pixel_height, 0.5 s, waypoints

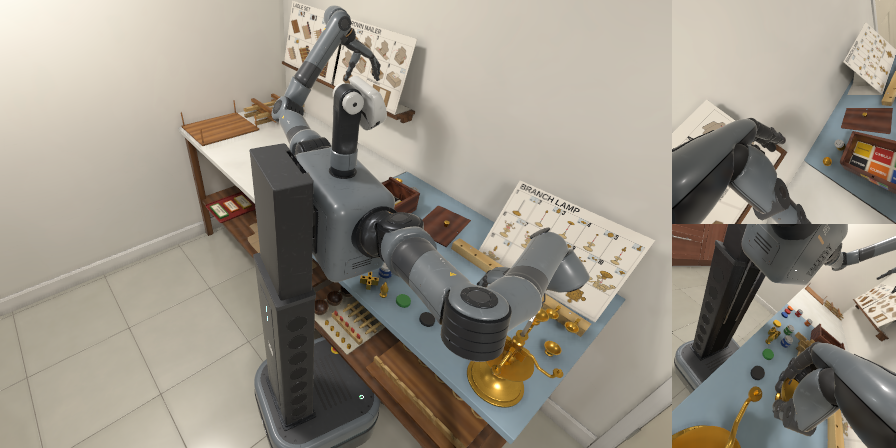R 434 754 623, 3 100 1, -63 1 77, 10, tips 17 35 121, 25 59 123, 6 63 124, -14 43 56. L 119 471 1448, 0 100 0, -97 0 -24, 96, tips 17 13 122, 29 -106 123, 6 -107 125, -18 -107 121. Base. Camera 966, 3 63 77, 100 -5 0

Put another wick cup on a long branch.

R481313197514500496490t501519493i499492497m500484492r500500500 L360076496500500500500t500500500 B500500499
